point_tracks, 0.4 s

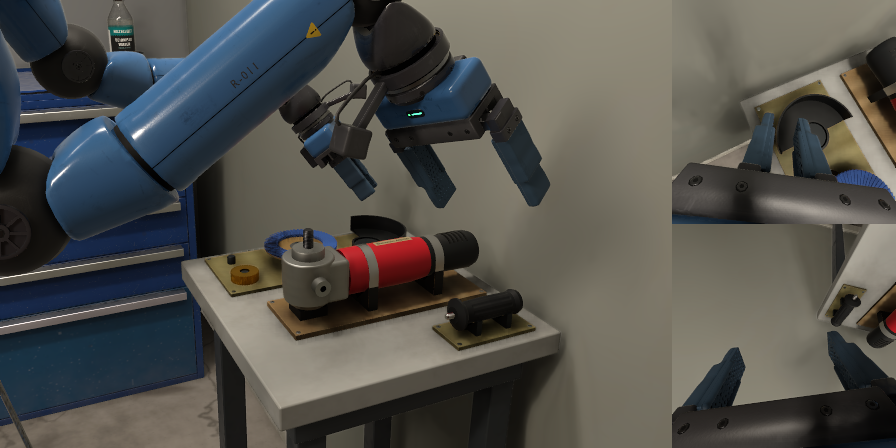R 136 -33 647, 53 71 47, -66 0 75, 94. L 48 -60 1162, 62 76 19, -15 35 -92, 24. Base. Camera 449, 2 -93 -36
0: (421.8, 82.1, 0.592)
1: (538.3, 184.5, 0.604)
2: (436.4, 189.1, 0.690)
10: (319.0, 129.0, 1.139)
11: (362.9, 190.7, 1.141)
12: (366.0, 182.5, 1.182)
base: (0.000, 0.000, 0.000)

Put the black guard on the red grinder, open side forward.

0: (420.8, 82.3, 0.592)
1: (537.3, 185.0, 0.604)
2: (436.0, 189.3, 0.691)
10: (324.9, 130.4, 1.140)
11: (369.5, 191.4, 1.141)
12: (372.7, 183.0, 1.182)
